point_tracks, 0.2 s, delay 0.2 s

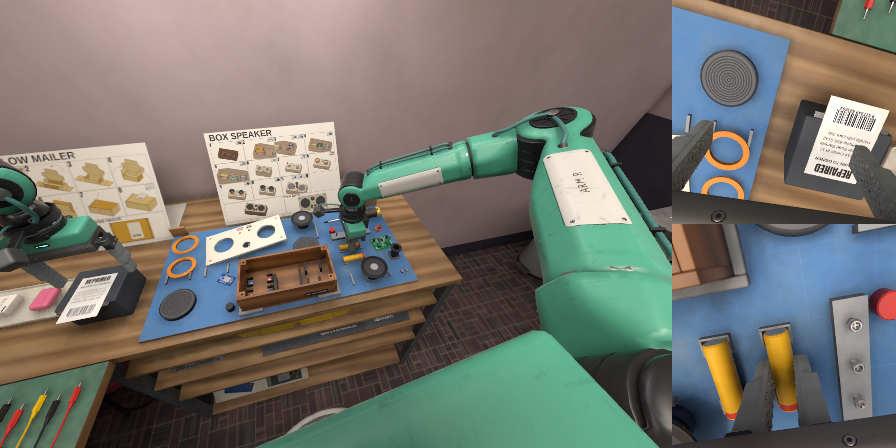R 44 65 725, 0 71 70, -24 -68 69, 17. L -478 97 467, 0 72 69, -95 22 -23, 110. Base. Camera 577, 0 -72 -70
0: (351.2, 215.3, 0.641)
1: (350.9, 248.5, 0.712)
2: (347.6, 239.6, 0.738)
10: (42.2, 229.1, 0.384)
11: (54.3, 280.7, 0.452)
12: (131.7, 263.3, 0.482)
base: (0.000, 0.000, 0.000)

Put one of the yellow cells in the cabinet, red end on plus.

0: (351.2, 211.4, 0.631)
1: (350.1, 243.4, 0.708)
2: (348.2, 238.5, 0.722)
10: (42.1, 229.1, 0.384)
11: (54.2, 280.7, 0.452)
12: (131.7, 263.3, 0.482)
base: (0.000, 0.000, -0.001)
